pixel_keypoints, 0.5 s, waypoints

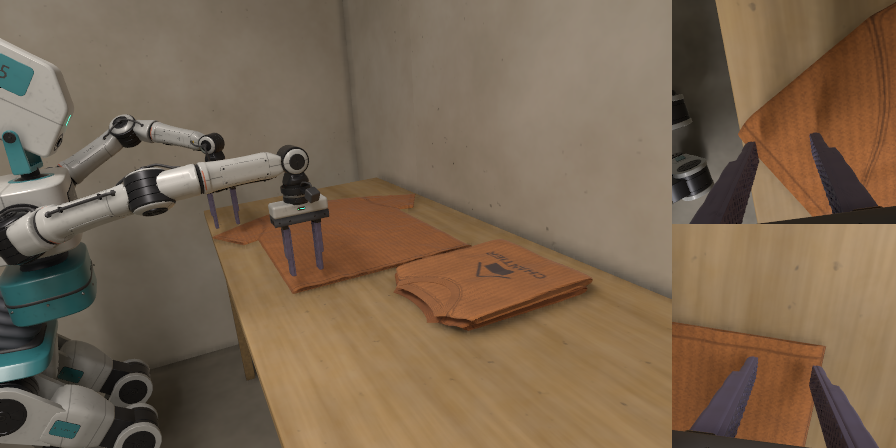R -71 102 1075, 10 94 32, -93 20 -31, 56. L -357 -6 1478, 11 94 32, 93 -21 31, 56. Base. Camera 1284, -10 -94 -32

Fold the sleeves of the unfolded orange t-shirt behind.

R463513507484578506454589507 L385457511403505511380513511
